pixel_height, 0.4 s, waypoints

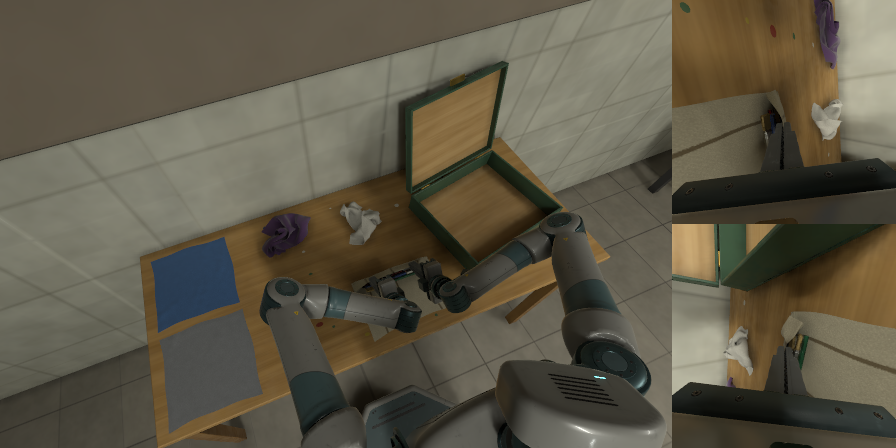R 225 1124 541, -27 67 69, 24 74 -62, 2. L 83 1125 487, -27 67 69, -24 -74 62, 2. Base. Camera 1168, -3 84 54, 100 4 0

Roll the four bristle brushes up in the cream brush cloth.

R413268041516500506501 L374283040517500506501 B500500500
